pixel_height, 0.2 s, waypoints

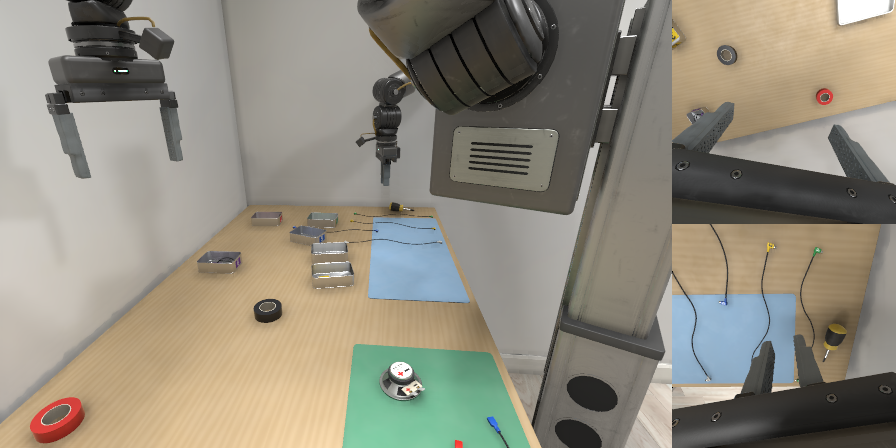R 159 292 1141, 0 100 -1, -9 0 100, 24. L -273 79 457, 0 100 0, -58 0 -81, 110. Base. Camera 433, -1 36 93, 100 3 0

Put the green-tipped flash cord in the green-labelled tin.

R384180140 L132158354 B500500500
